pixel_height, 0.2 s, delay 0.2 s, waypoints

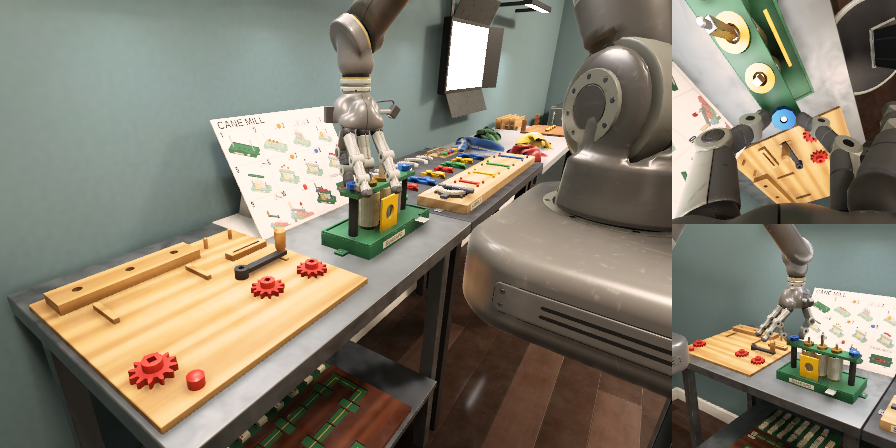R 39 226 821, 0 100 -2, 37 -2 -93, 33, tips 0 -29 176, 30 124 157, 0 27 178, -30 123 158. Base. Camera 384, 0 37 93, 100 0 0

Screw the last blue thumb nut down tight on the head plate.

R353179158500514500481t500515496i500494505m500478492r500496503
